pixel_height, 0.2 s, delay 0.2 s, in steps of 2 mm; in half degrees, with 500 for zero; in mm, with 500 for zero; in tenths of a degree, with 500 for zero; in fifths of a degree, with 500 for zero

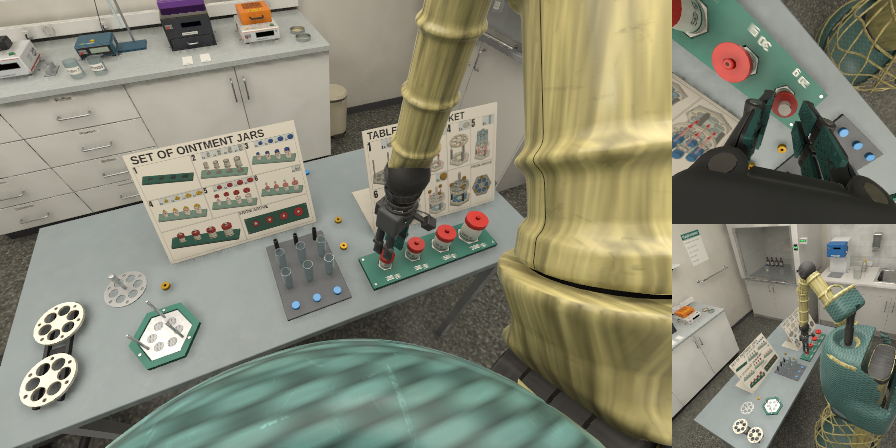R 132 623 430, -1 100 -2, -69 -2 -72, 34. Base. Head -20 51. Camera 1602, 0 78 62, 100 0 0

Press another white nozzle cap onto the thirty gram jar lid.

R381218521500486501500 B500500500
